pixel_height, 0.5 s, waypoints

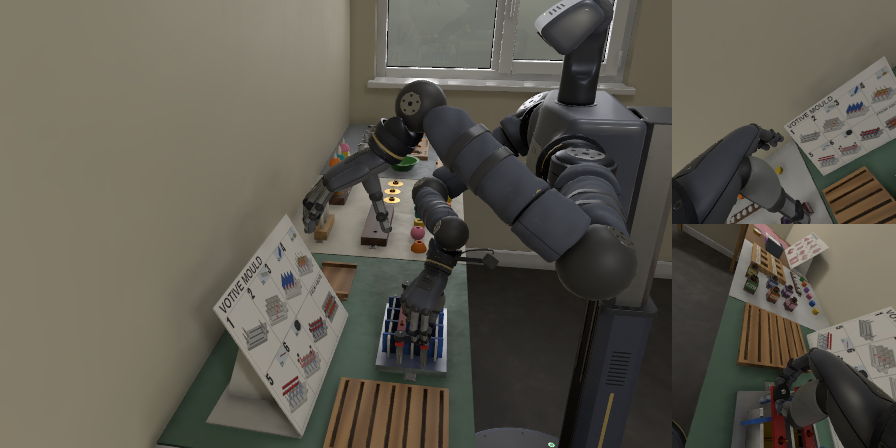R 183 723 1030, -1 100 -1, -63 -1 -78, 16, tips 10 33 123, 24 62 125, 8 65 125, -11 43 56, -22 42 51. L 18 387 860, 0 100 0, 98 0 -17, 96, tips 15 12 123, 21 -106 124, 4 -106 125, -13 -107 122, -28 -104 102. Base. Camera 813, 0 41 91, 100 1 0

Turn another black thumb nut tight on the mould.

R425334090501513499485t520535482i496480492m497480491r500500500l500500500 L348222426 B500500500
